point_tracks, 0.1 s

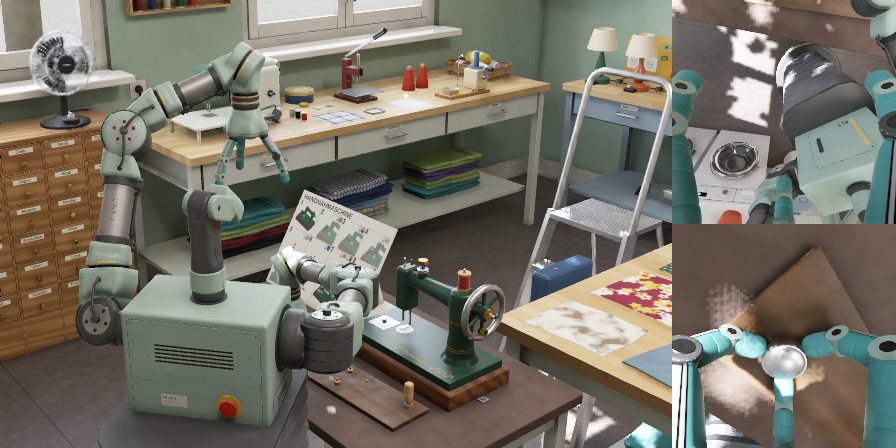R -119 323 2304, 0 93 36, 89 17 -43, 35, tips 0 -25 133, 22 13 133, -23 13 133. L -190 -106 1917, 0 93 36, 98 7 -19, 142, tips 0 82 147, 71 -41 147, -71 -41 147. Base. Camera 1150, 0 -93 -36
0: (288.3, 306.0, 2.261)
1: (280.0, 345.1, 2.316)
2: (298.3, 350.0, 2.293)
3: (0.000, -0.025, 0.133)
4: (0.022, 0.013, 0.133)
5: (-0.023, 0.013, 0.133)
10: (244.9, 119.7, 1.874)
11: (283.3, 176.4, 1.902)
12: (211.2, 171.5, 1.933)
13: (0.000, 0.082, 0.147)
14: (0.071, -0.041, 0.147)
15: (-0.071, -0.041, 0.147)
base: (0.000, 0.000, 0.000)

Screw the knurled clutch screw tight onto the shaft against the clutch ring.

0: (288.2, 306.1, 2.261)
1: (282.4, 345.9, 2.313)
2: (295.6, 349.4, 2.296)
3: (0.000, -0.023, 0.131)
4: (0.015, 0.009, 0.130)
5: (-0.017, 0.010, 0.130)
10: (244.9, 119.7, 1.874)
11: (283.3, 176.4, 1.902)
12: (211.1, 171.5, 1.933)
